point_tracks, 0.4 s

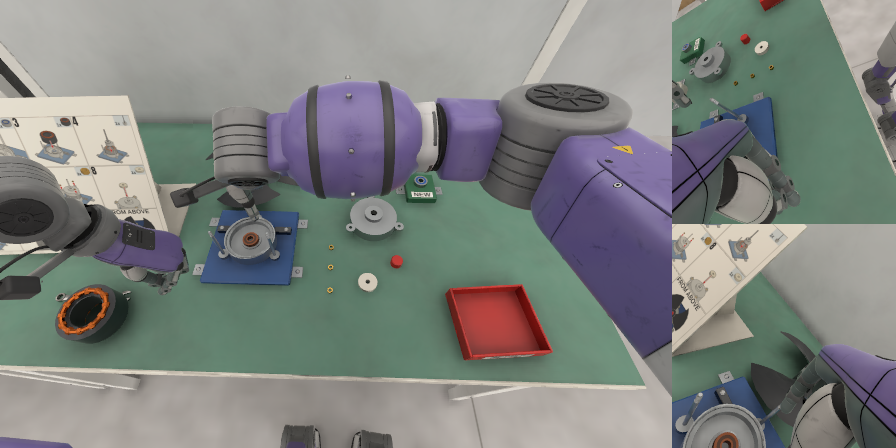R -158 -37 512, 0 57 82, -48 -72 50, 25, tips 15 19 125, 15 75 125, 6 43 74, -10 40 66. L -289 101 465, -35 61 71, -88 6 -48, 0, tips 14 -57 118, 22 -51 125, 3 -54 126, -12 -51 122. Base. Head 4 55. Camera 537, 0 -57 -82
0: (226.2, 150.0, 0.413)
1: (251.4, 211.0, 0.500)
2: (243.3, 194.0, 0.523)
3: (0.015, 0.019, 0.125)
4: (0.015, 0.075, 0.125)
5: (0.006, 0.043, 0.074)
6: (-0.010, 0.040, 0.066)
10: (149.7, 243.2, 0.380)
11: (151.0, 285.7, 0.461)
12: (165.4, 283.7, 0.470)
13: (0.014, -0.057, 0.118)
14: (0.022, -0.051, 0.125)
15: (0.003, -0.054, 0.126)
16: (-0.012, -0.051, 0.122)
base: (0.000, 0.000, 0.000)
head: (0.075, 0.962)

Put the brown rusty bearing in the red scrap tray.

0: (227.5, 153.7, 0.418)
1: (252.2, 213.5, 0.505)
2: (244.1, 196.4, 0.528)
3: (0.015, 0.019, 0.124)
5: (0.006, 0.043, 0.075)
6: (-0.010, 0.040, 0.067)
10: (128.5, 243.2, 0.379)
11: (121.0, 287.7, 0.451)
12: (161.3, 282.1, 0.477)
13: (0.013, -0.018, 0.122)
14: (0.024, -0.072, 0.128)
15: (0.002, -0.075, 0.126)
16: (-0.013, -0.072, 0.123)
